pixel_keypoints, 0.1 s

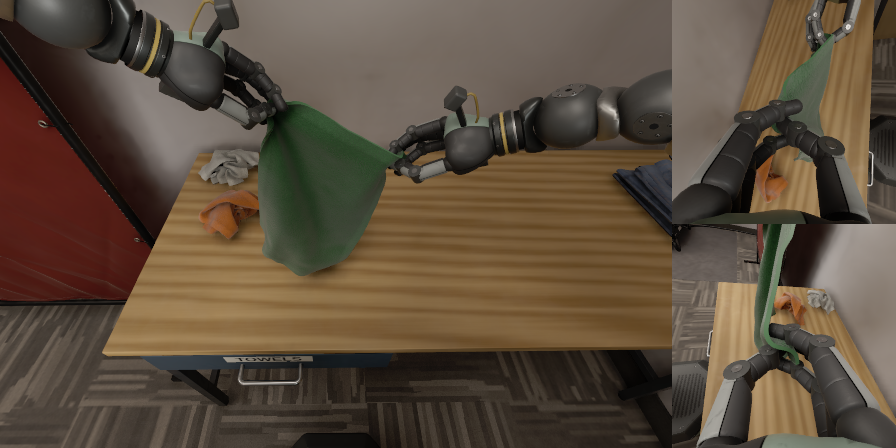R 102 -107 505, -83 12 55, 14 -90 41, 0, tips 0 -4 145, 23 -9 142, 0 14 148, -23 -6 142. L -99 -172 444, 65 13 75, 17 94 -30, 0, tips 0 0 142, 23 10 142, 0 -17 149, -23 4 142. Base. Head 0 49. Camera 1444, 0 -66 -75

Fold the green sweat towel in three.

R648342446568384469568373464t500519488i500499499m500483494r500500500 L353251492436323495434307494t500488492i500500500m500519493r500500500 B500500500 E500501
